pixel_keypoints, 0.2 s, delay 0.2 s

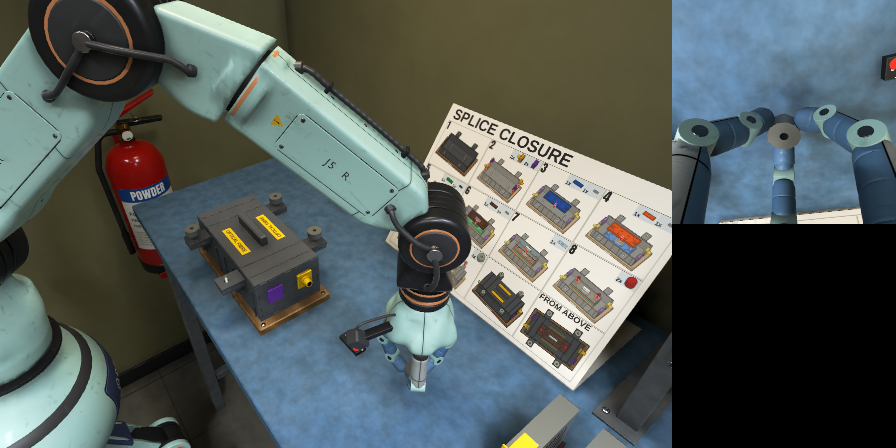R 109 204 614, 2 80 60, 10 -60 80, 20, tips 0 -17 147, 15 9 146, -17 9 147. Base. Camera 581, -2 -80 -60

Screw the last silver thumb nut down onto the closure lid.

R543536448543647465536628445t500507497i492496496m511494495 B500500500
